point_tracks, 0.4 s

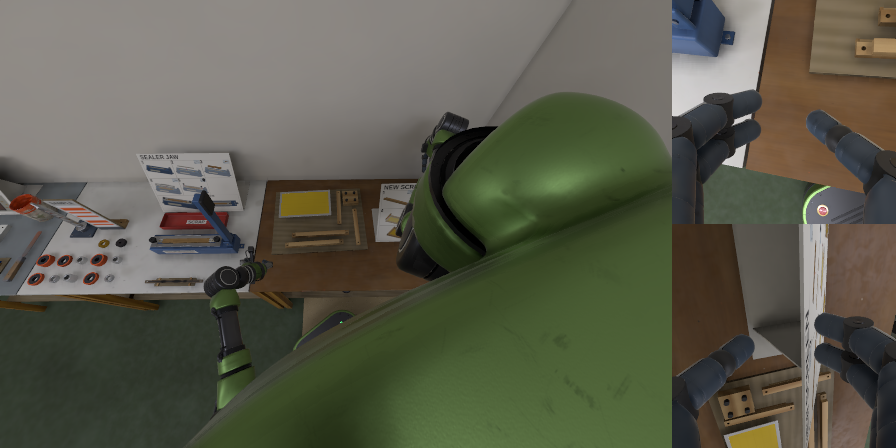R 373 -208 921, 6 67 74, 6 73 -68, 42, tips 0 -30 146, 12 29 147, -12 29 146. L -308 150 880, -21 -9 97, 98 1 21, 31, tips 0 24 146, 12 -24 147, -12 -24 147. Base. Head -37 62. Camera 1812, 0 -47 -88
0: (433.6, 145.4, 0.833)
1: (423.3, 168.2, 0.942)
2: (428.3, 177.0, 0.901)
3: (0.000, -0.030, 0.146)
4: (0.012, 0.029, 0.147)
5: (-0.012, 0.029, 0.146)
10: (252.1, 270.1, 0.764)
11: (263.4, 261.1, 0.886)
12: (249.7, 261.5, 0.875)
13: (0.000, 0.024, 0.146)
14: (0.012, -0.024, 0.147)
15: (-0.012, -0.024, 0.147)
base: (0.000, 0.000, 0.000)
head: (-0.644, 1.081)

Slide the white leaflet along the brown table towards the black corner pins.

0: (437.3, 144.8, 0.860)
1: (427.8, 172.2, 0.951)
2: (433.8, 177.5, 0.898)
3: (0.000, -0.029, 0.145)
4: (0.012, 0.030, 0.147)
10: (252.1, 270.1, 0.764)
11: (263.4, 261.1, 0.886)
12: (249.8, 261.5, 0.875)
13: (0.000, 0.024, 0.145)
14: (0.012, -0.023, 0.146)
15: (-0.012, -0.023, 0.146)
